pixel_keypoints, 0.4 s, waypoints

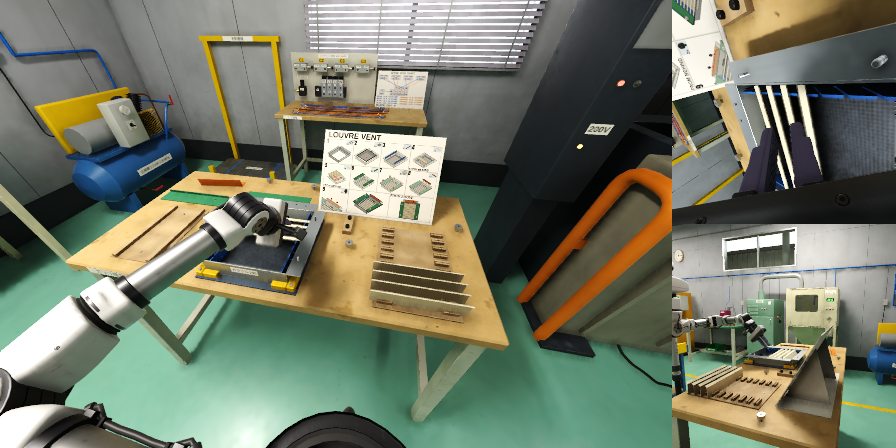R -141 9 677, 13 13 98, -14 98 -11, 14. Base. Head 0 39. Camera 551, 0 -78 -63

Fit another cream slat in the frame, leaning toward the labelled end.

R497499437504505449501527439 B500500500
